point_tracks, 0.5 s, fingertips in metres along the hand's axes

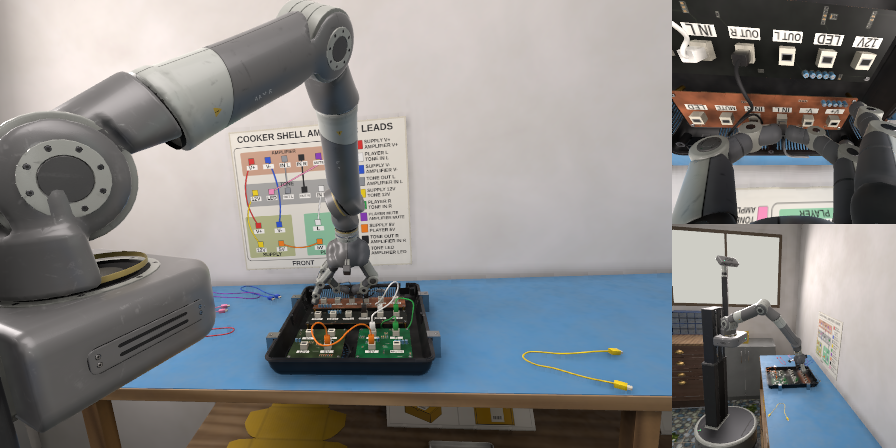R 40 187 1019, 7 88 47, -99 1 12, 4, tips 0 -15 159, 30 94 176, 0 12 161, -30 95 177. Base. Camera 437, -8 -98 -19
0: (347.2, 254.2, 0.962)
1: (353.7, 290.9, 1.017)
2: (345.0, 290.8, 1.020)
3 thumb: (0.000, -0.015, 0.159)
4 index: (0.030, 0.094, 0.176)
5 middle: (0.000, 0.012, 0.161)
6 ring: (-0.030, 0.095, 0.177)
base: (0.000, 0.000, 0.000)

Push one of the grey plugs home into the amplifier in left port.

0: (347.6, 255.0, 0.963)
1: (353.0, 291.7, 1.018)
2: (345.8, 291.5, 1.020)
3 thumb: (0.000, -0.003, 0.152)
4 index: (0.030, 0.094, 0.177)
5 middle: (0.000, -0.007, 0.149)
6 ring: (-0.030, 0.094, 0.176)
